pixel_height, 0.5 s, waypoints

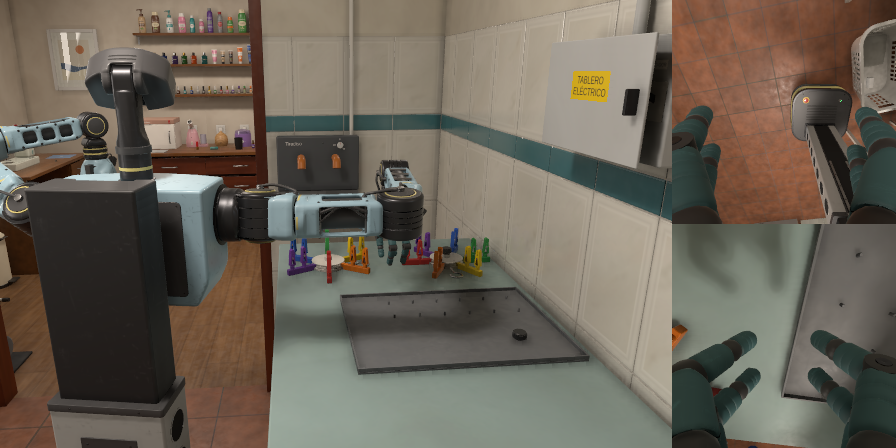R 145 472 1311, 0 100 0, 28 0 -96, 43, tips 19 -30 131, 19 29 131, -19 29 131, -19 -29 131. L -634 356 1390, 0 100 0, 100 0 -10, 112, tips 19 66 131, 19 -66 131, -19 -66 131, -19 66 131. Base. Camera 582, 0 28 96, 100 1 0

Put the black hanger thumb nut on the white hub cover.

R458277109500500500501t500500500i500500500m500500500r500500500 L102206226 B500500500
